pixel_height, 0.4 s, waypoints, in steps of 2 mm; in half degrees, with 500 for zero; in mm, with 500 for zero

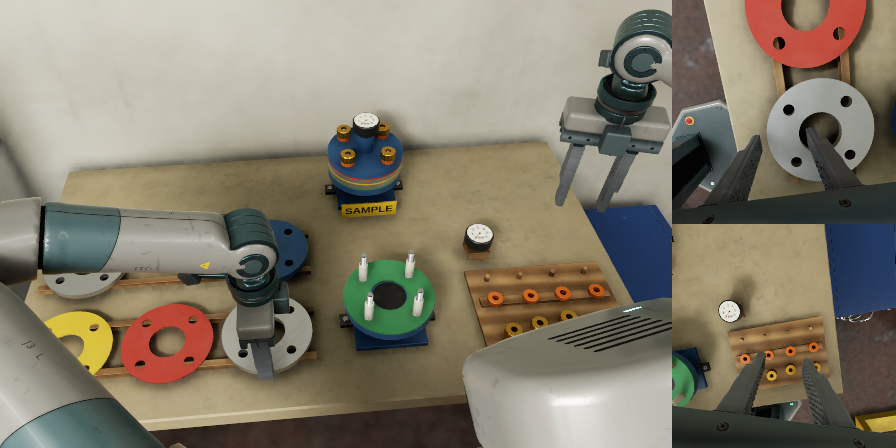R 376 625 642, 0 100 0, 97 0 -23, 51. L -117 798 477, 0 100 0, -9 0 100, 62. Camera 1688, -1 73 69, 100 1 0

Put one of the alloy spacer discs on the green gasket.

R581198531500500500500 L266355438500500500500
